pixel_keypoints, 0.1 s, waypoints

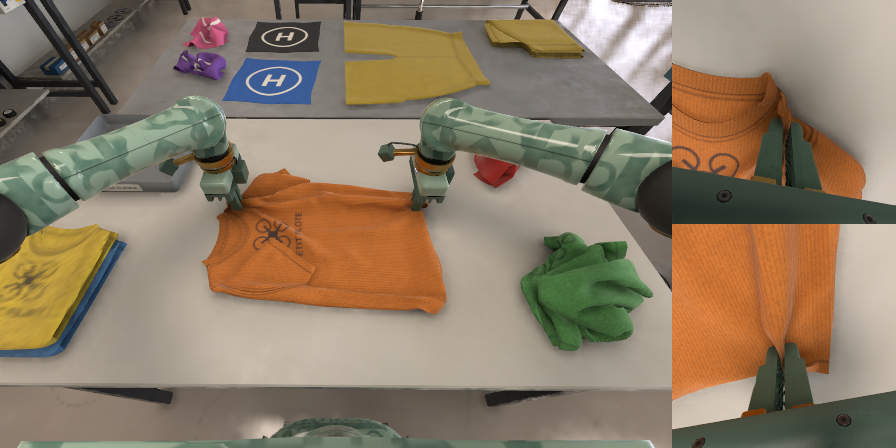R 176 -44 638, 0 55 83, -1 -83 55, 4. L -218 -47 640, 1 56 83, -2 -83 56, 5. Base. Head 0 54. Camera 516, 0 -59 -81

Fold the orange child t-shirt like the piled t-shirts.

R597401465581464479580454472 L379393475399453474397463478 B500500500
